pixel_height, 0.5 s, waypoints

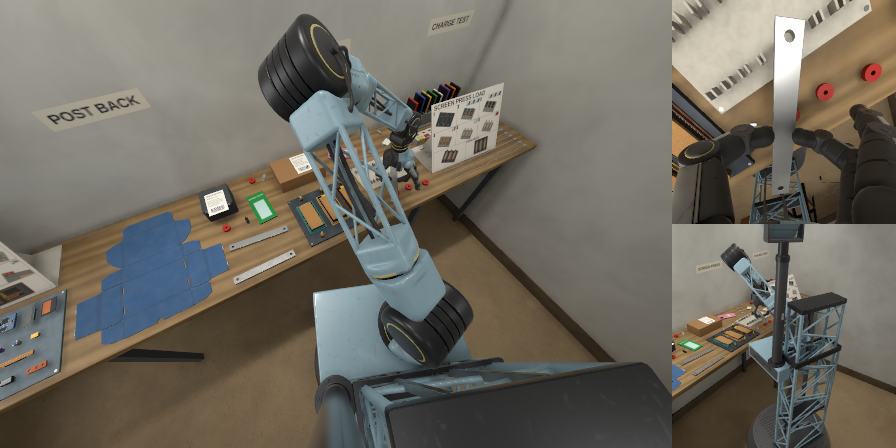R 250 720 662, 11 99 0, 99 -11 -12, 20, tips 0 -24 157, 30 95 177, 0 20 160, -30 95 176. Base. Camera 805, 0 85 53, 100 0 0

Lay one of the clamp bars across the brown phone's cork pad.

R359186082499441501486t500507496i500500500m500489494r500500500 B500500500
